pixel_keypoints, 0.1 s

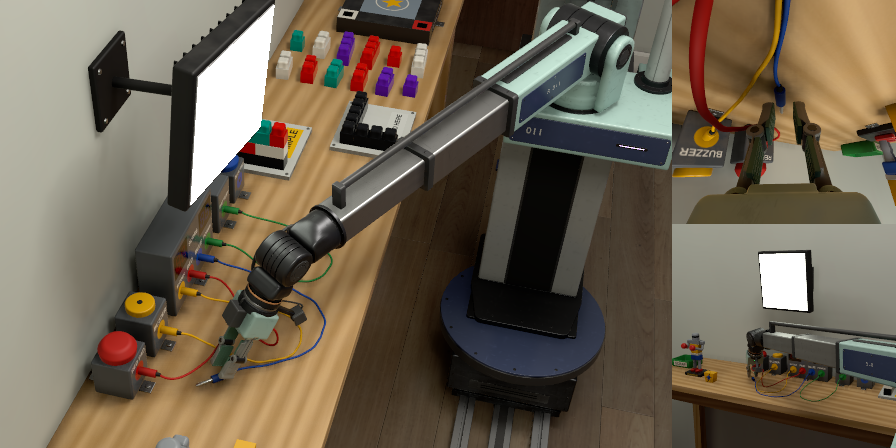R -190 240 1726, -47 81 36, 49 58 -65, 22. Base. Camera 2120, 4 -77 -64

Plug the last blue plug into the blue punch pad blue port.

R418633507382701507392726507 B500500500
